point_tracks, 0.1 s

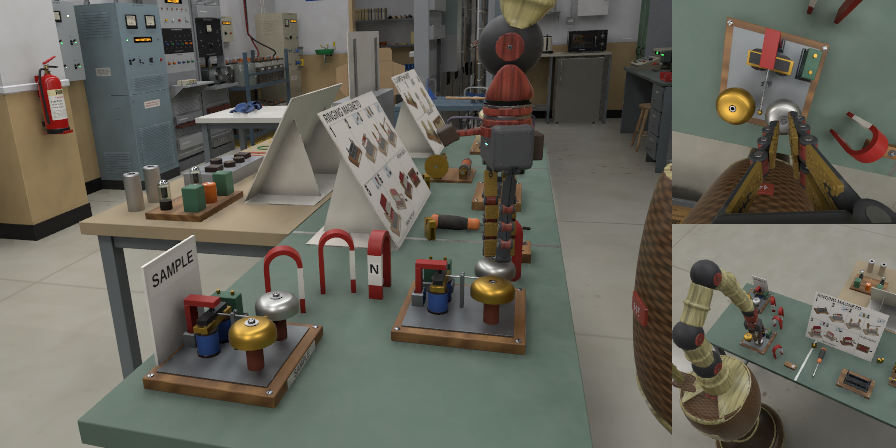R 239 32 846, 4 95 31, 2 -31 95, 13. Base. Camera 400, -5 -95 -31
0: (503.9, 163.7, 0.809)
1: (503.2, 249.3, 0.830)
2: (497.4, 241.4, 0.862)
base: (0.000, 0.000, 0.000)

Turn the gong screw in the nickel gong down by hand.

0: (503.9, 161.3, 0.807)
1: (504.0, 248.2, 0.824)
2: (496.7, 238.2, 0.864)
